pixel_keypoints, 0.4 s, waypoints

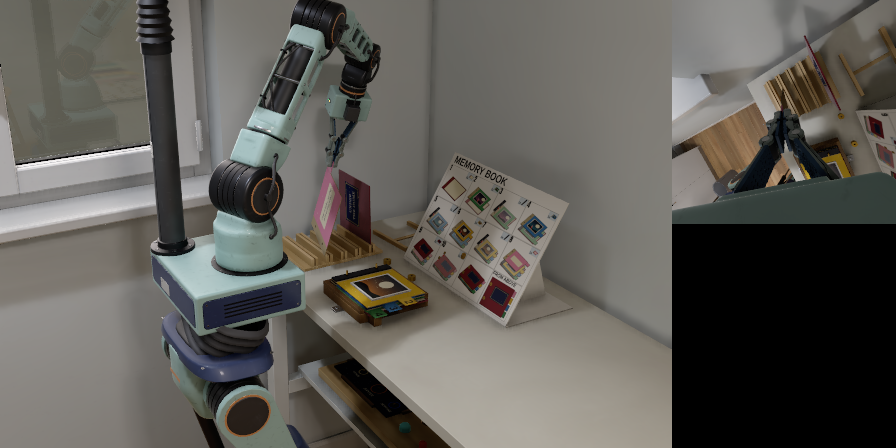R -9 -162 2239, -25 84 49, 94 9 33, 1. Base. Camera 954, -1 -93 -37

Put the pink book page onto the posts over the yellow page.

R547385453518431462522436461 B500500500
